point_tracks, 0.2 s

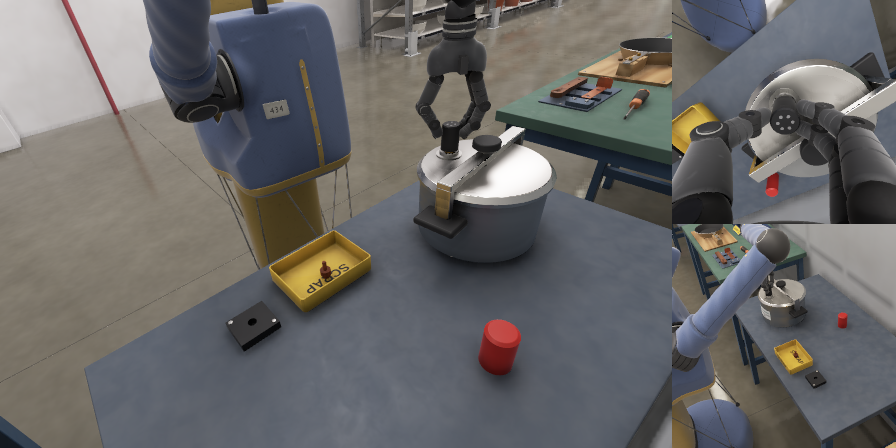R 246 -207 793, 10 80 60, 99 -10 -3, 30, tips 0 -28 176, 15 25 178, -15 25 178. Base. Camera 1322, -10 -80 -59
0: (454.7, 67.7, 0.722)
1: (437.8, 127.6, 0.794)
2: (461.4, 125.0, 0.792)
3: (0.000, -0.028, 0.176)
4: (0.015, 0.025, 0.178)
5: (-0.015, 0.025, 0.178)
base: (0.000, 0.000, 0.000)

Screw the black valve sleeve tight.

0: (455.2, 67.9, 0.722)
1: (437.6, 129.1, 0.789)
2: (462.0, 124.1, 0.797)
3: (0.000, -0.031, 0.176)
4: (0.015, 0.030, 0.178)
5: (-0.015, 0.029, 0.178)
